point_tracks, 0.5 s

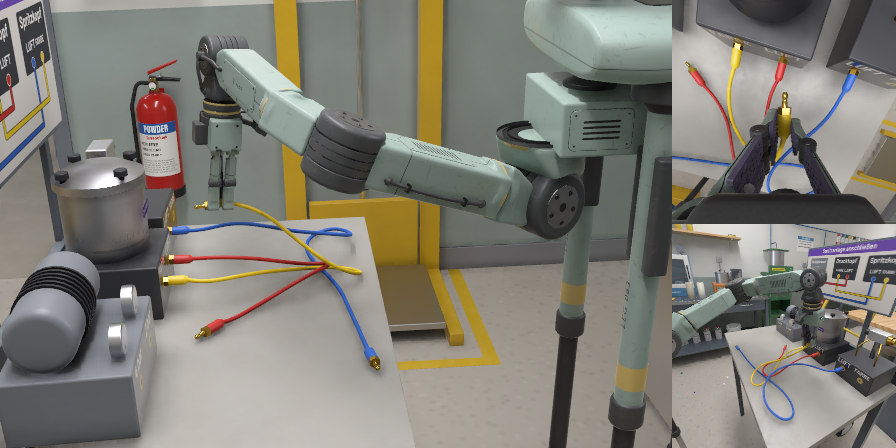R -204 -45 1445, -8 94 34, -35 -34 87, 15. Base. Camera 1503, -3 -92 -38
0: (220.3, 129.7, 1.404)
1: (220.4, 200.1, 1.430)
2: (215.9, 193.8, 1.460)
base: (0.000, 0.000, 0.000)

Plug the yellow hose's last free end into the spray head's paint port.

0: (214.2, 115.4, 1.514)
1: (211.5, 179.4, 1.549)
2: (211.1, 175.9, 1.567)
